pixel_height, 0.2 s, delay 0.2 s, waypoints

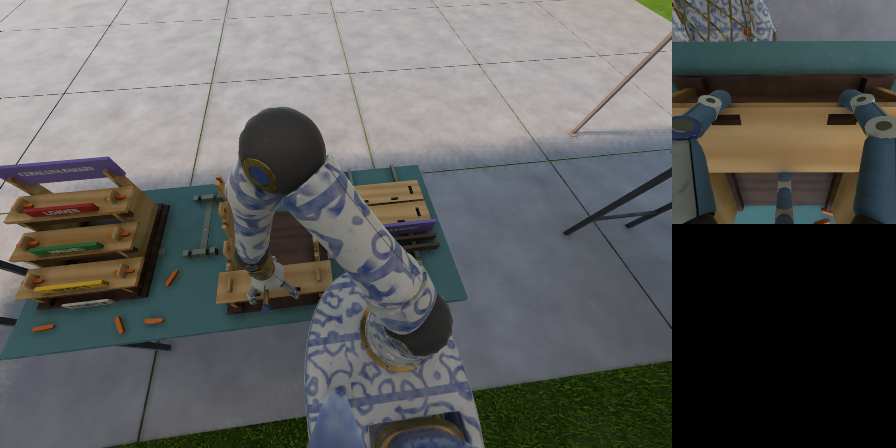R -184 762 214, 0 100 -1, -92 0 39, 128, tips 0 -71 147, 63 37 147, -61 36 146. Base. Head -7 60. Camera 850, 0 87 50, 100 0 0

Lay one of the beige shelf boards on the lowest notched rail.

R275287079502499500486t500505501i493501501m514491502 B500500500
